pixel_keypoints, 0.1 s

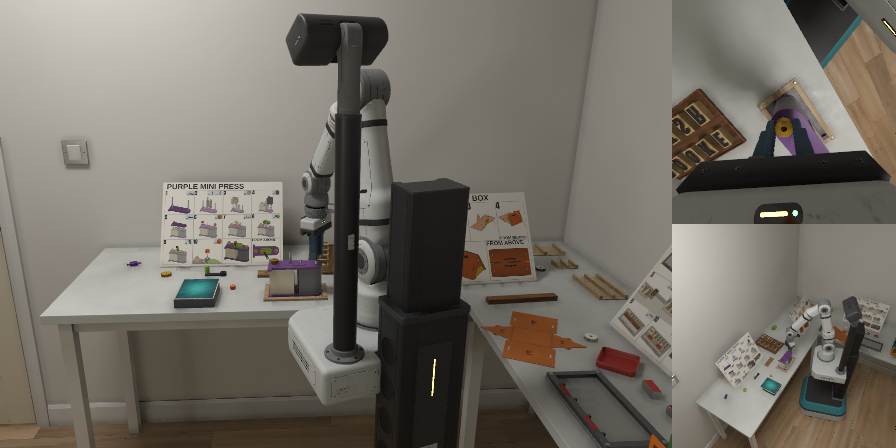R -59 91 1641, -1 95 30, -46 27 -85, 23. Base. Camera 711, 1 -95 -30

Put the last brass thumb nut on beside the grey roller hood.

R480488500481543495478546506 B500500500
